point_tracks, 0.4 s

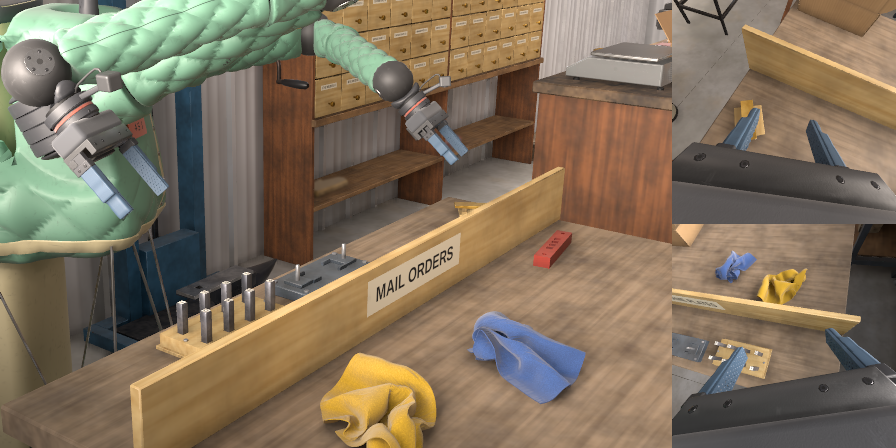R -259 -38 1241, 63 77 8, -21 28 -94, 110. L 260 -152 2015, 66 75 -3, -40 31 -87, 66. Base. Camera 653, 2 -95 -32
0: (80.1, 124.4, 1.231)
1: (158.6, 183.0, 1.302)
2: (118.7, 207.5, 1.180)
10: (418.8, 110.8, 2.019)
11: (449.7, 157.6, 1.978)
12: (461.1, 147.9, 2.052)
base: (0.000, 0.000, 0.000)

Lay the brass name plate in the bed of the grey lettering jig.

0: (80.2, 124.5, 1.231)
1: (158.6, 183.1, 1.302)
2: (118.7, 207.6, 1.181)
10: (418.0, 130.2, 2.061)
11: (454.1, 174.8, 2.040)
12: (453.9, 164.7, 2.121)
